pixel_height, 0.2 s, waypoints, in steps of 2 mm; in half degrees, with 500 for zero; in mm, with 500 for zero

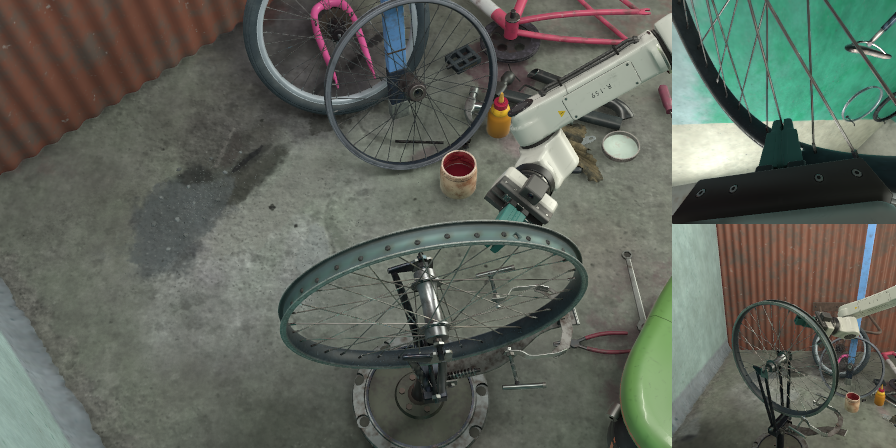R 129 969 563, -50 -24 -83, 73 39 -55, 3. Camera 1761, -10 84 53, 99 11 0

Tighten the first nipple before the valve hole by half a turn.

R496239396500500499515
